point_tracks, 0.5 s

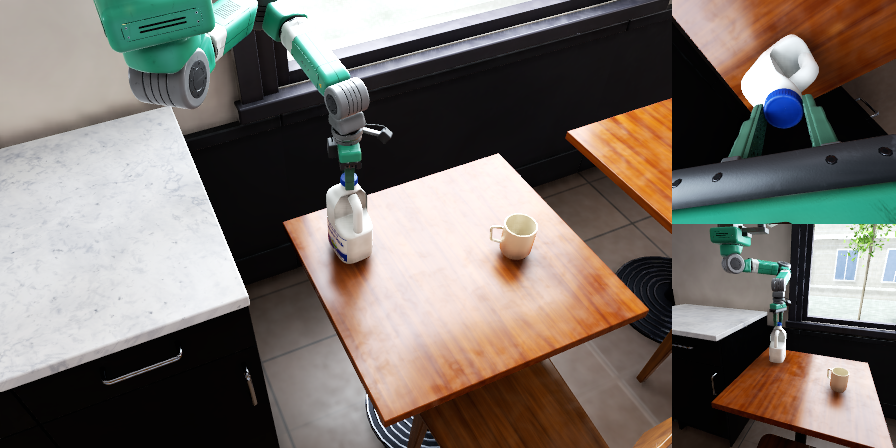R 29 -108 1455, 3 69 72, 11 72 -69, 41. Base. Camera 1969, -3 -69 -72
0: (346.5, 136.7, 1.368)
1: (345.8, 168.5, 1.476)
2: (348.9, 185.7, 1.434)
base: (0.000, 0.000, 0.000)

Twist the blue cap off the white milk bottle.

0: (346.6, 139.3, 1.373)
1: (337.3, 177.0, 1.466)
2: (357.4, 181.7, 1.453)
